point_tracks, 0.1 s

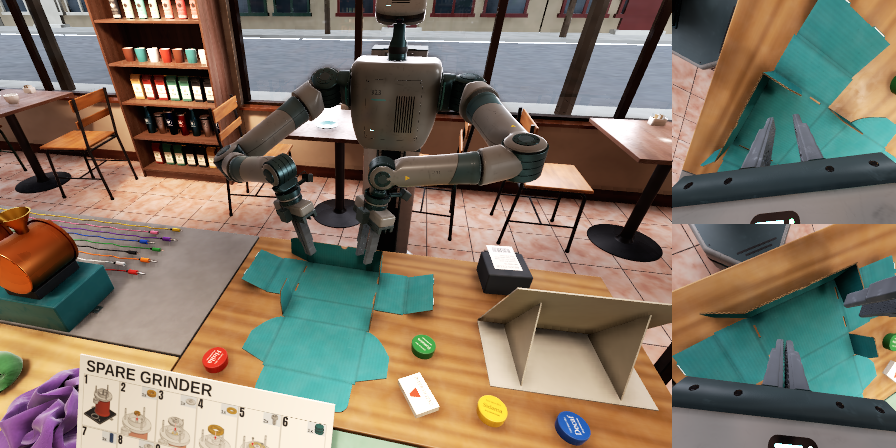R -77 76 1052, 27 84 48, 67 19 -72, 4. L 81 90 1024, -14 84 53, 46 52 -71, 32. Base. Camera 756, -1 -83 -56
0: (295.9, 214.1, 0.995)
1: (306.4, 247.6, 1.061)
2: (311.5, 249.6, 1.043)
10: (371.0, 219.0, 0.961)
11: (367.9, 259.7, 1.006)
12: (358.4, 249.1, 1.043)
base: (0.000, 0.000, 0.000)

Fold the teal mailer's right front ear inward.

0: (299.5, 200.1, 1.023)
1: (306.4, 232.2, 1.098)
2: (309.5, 237.1, 1.072)
10: (369.9, 228.1, 0.961)
11: (363.8, 266.5, 1.012)
12: (353.5, 259.8, 1.029)
